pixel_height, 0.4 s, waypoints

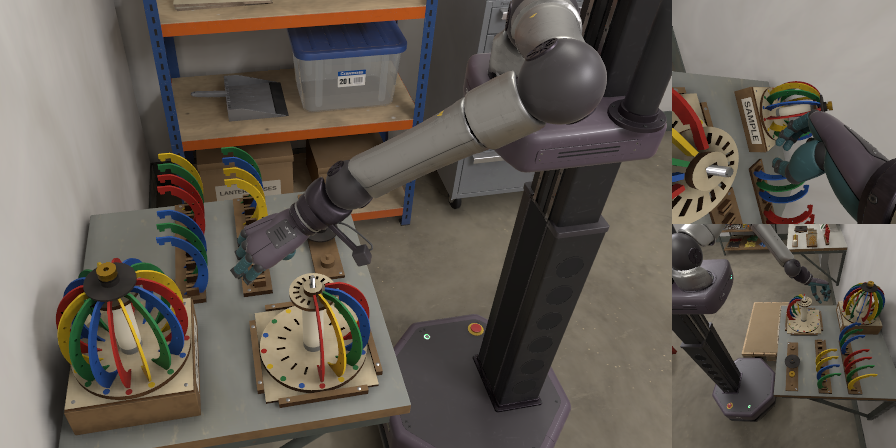R -126 790 750, -39 85 34, -74 -7 -67, 18, tips 15 30 124, 23 63 126, 7 64 125, -9 40 66, -21 39 60. Base. Camera 991, 1 67 74, 100 -1 0

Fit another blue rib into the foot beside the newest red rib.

R223249189500434499499t500500500i500500500m500500500r500500500l500500500 B500500500
